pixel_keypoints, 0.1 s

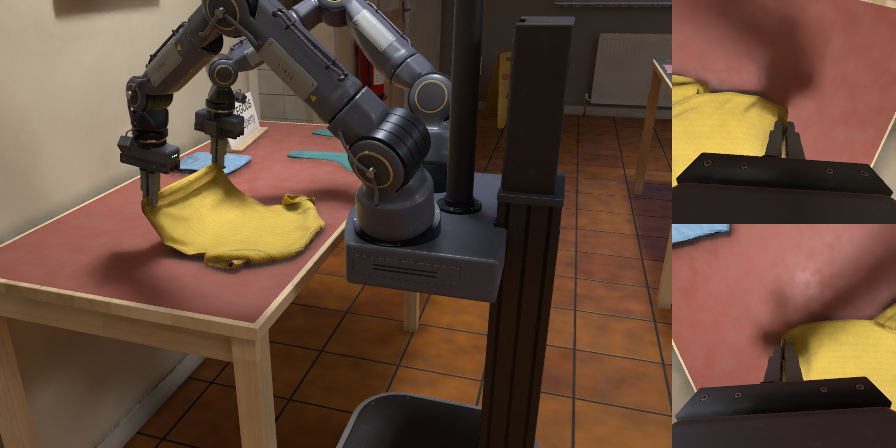R -290 -155 1556, -12 90 43, 93 25 -26, 4. L -386 -54 1314, -12 90 43, -93 -25 26, 5. Base. Camera 1364, -2 -92 -38

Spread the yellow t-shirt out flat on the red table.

R377341508372410507383413506 L308387509304466508316470507
